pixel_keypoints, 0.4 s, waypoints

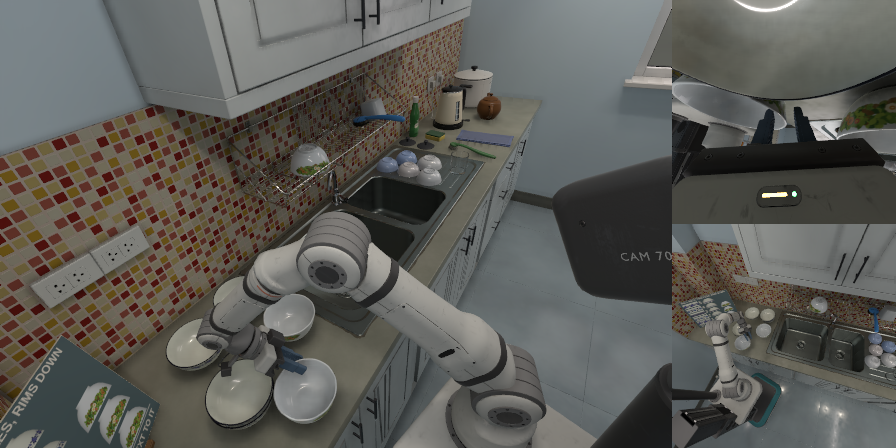R -90 338 818, 72 52 46, -33 -32 89, 28. Base. Camera 1630, -8 -80 -59

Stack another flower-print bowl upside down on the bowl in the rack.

R421680501463711516461702486 B500500500
